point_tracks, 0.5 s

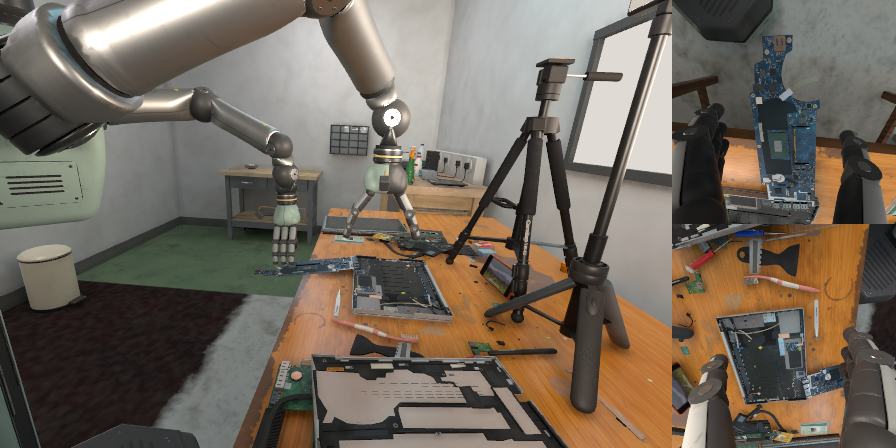R 99 14 671, -4 96 27, -99 -7 9, 126, tips 0 -76 145, 23 74 147, 0 74 146, -23 74 147. L -143 83 930, 1 98 22, 8 -22 97, 126, tips 0 76 145, 23 -74 147, 0 -74 147, -23 -74 147. Camera 1148, 5 -96 -28
0: (384.9, 174.9, 0.638)
1: (413.8, 232.0, 0.664)
2: (347.0, 227.1, 0.677)
3: (0.000, -0.076, 0.145)
4: (0.023, 0.074, 0.147)
5: (0.000, 0.074, 0.146)
6: (-0.023, 0.074, 0.147)
10: (286.5, 211.5, 0.904)
11: (293.3, 243.4, 1.001)
12: (282.5, 258.0, 0.859)
13: (0.000, 0.076, 0.145)
14: (0.023, -0.074, 0.147)
15: (0.000, -0.074, 0.147)
16: (-0.023, -0.074, 0.147)

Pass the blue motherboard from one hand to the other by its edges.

0: (385.9, 174.6, 0.637)
1: (415.1, 231.5, 0.664)
2: (348.3, 227.4, 0.675)
10: (287.9, 212.3, 0.905)
11: (294.8, 244.1, 1.002)
12: (284.2, 258.8, 0.860)
